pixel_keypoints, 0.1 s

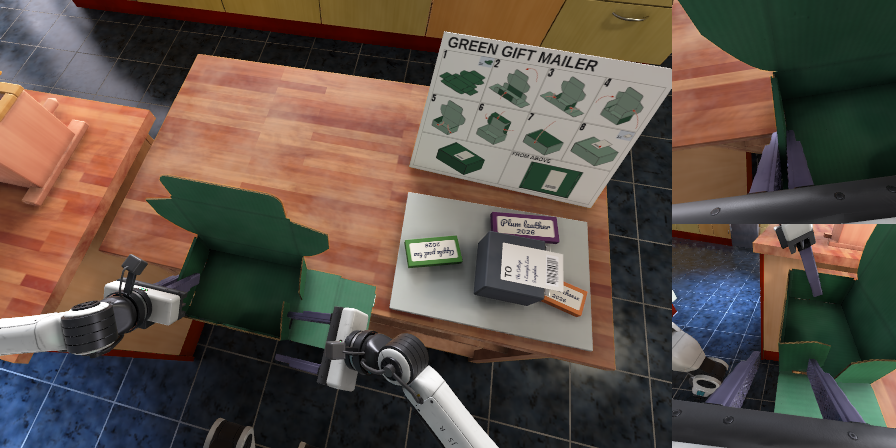R -92 225 711, -75 8 66, 23 -90 37, 71. L -314 118 769, 16 -12 98, 97 19 -13, 9. Base. Camera 1614, -5 -38 -92

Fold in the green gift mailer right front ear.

R484690511431707500442641497 L318607501359582501350579500 B500500500
